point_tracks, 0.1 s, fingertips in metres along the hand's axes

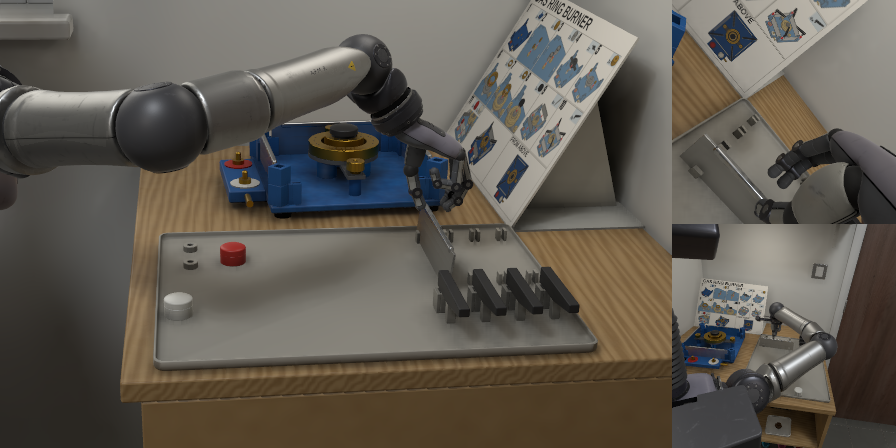R 122 -29 1395, -2 94 35, 99 -3 12, 19, tips 12 23 104, 20 55 105, 5 56 105, -8 34 55. Base. Camera 549, 2 -93 -36
0: (437.9, 105.9, 1.353)
1: (417.4, 200.0, 1.393)
2: (448.4, 199.2, 1.398)
3 thumb: (0.012, 0.023, 0.104)
4 index: (0.020, 0.055, 0.105)
5 middle: (0.005, 0.056, 0.105)
6 ring: (-0.008, 0.034, 0.055)
base: (0.000, 0.000, 0.000)

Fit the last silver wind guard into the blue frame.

0: (438.0, 122.6, 1.361)
1: (417.4, 215.6, 1.401)
2: (448.7, 214.8, 1.406)
